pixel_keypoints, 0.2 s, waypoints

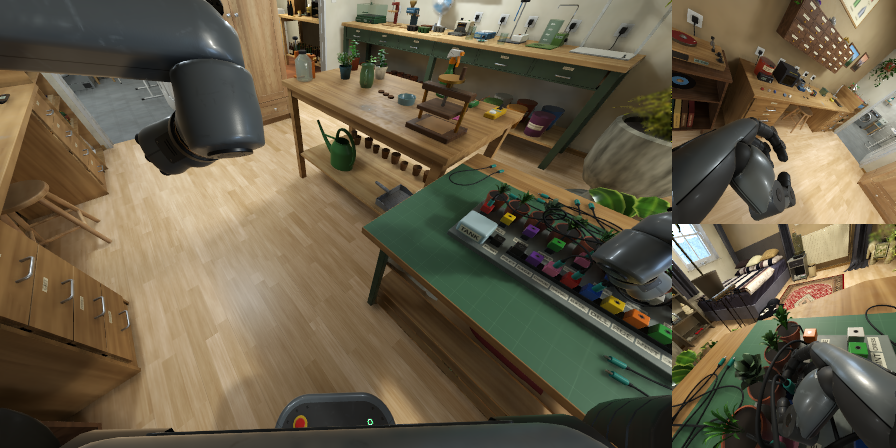R 672 104 531, 41 -8 91, 68 69 -25, 9, tips 17 29 107, 26 64 108, 6 44 75, -13 40 67. L -254 -150 386, -21 -39 90, 90 -43 3, 5, tips 17 -31 108, 25 -61 109, 6 -44 75, -13 -40 66. Base. Head -1 47. Camera 526, 0 -68 -74

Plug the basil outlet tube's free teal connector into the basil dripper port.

R825587504772555505787571501t500500500i500499501m500500501r500500500 L318375501358366501348372501t500500500i501500500m500500500r500500500 B500500500
